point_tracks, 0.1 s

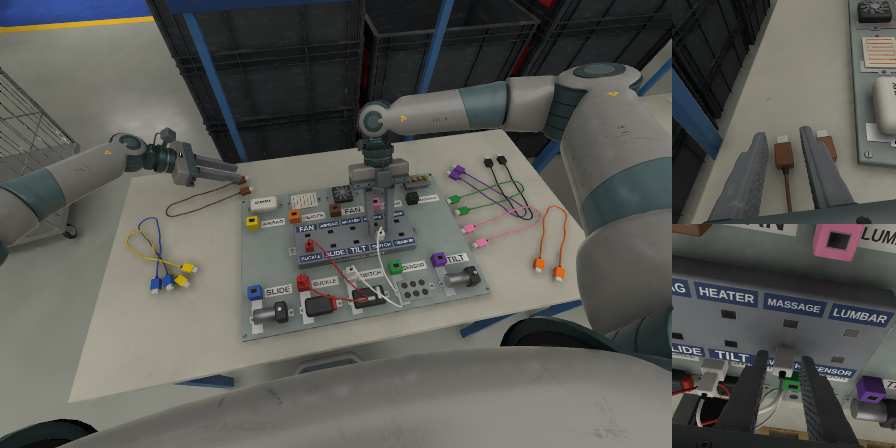R 110 12 681, 9 89 44, 98 -16 11, 33. L -306 -154 818, 71 5 70, 43 76 -49, 34. Base. Head -11 57. Camera 645, 0 -54 -84
0: (377.6, 181.8, 0.628)
1: (368.5, 229.3, 0.678)
2: (388.8, 226.0, 0.684)
10: (190.5, 163.9, 0.734)
11: (235.8, 178.1, 0.805)
12: (231.5, 166.2, 0.832)
base: (0.000, 0.000, 0.000)
head: (-0.191, 0.999)

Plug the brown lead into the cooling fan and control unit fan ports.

0: (378.9, 162.4, 0.594)
1: (369.3, 214.0, 0.644)
2: (390.6, 210.6, 0.650)
10: (193.7, 168.6, 0.753)
11: (237.7, 182.1, 0.824)
12: (233.4, 170.3, 0.851)
